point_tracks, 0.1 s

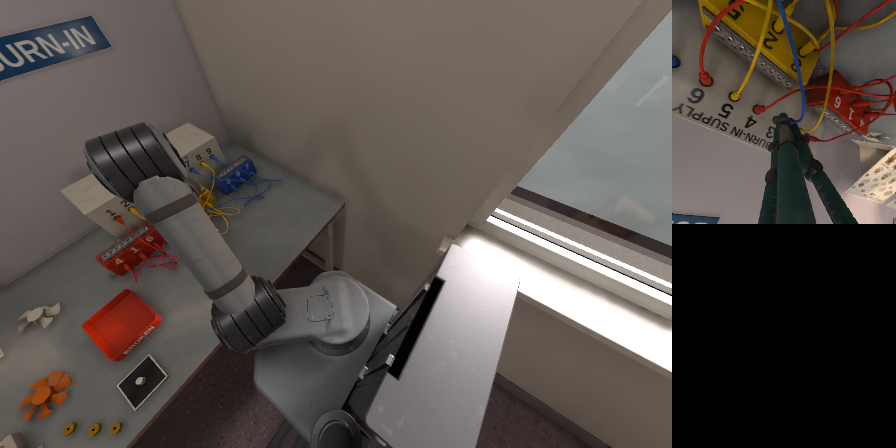R -580 -63 746, -74 2 68, 37 85 38, 14. Base. Camera 726, 0 -58 -82
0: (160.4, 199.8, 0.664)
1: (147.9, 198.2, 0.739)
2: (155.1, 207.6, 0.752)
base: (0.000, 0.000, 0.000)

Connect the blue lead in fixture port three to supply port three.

0: (159.4, 199.4, 0.665)
1: (148.6, 199.6, 0.743)
2: (153.0, 205.3, 0.751)
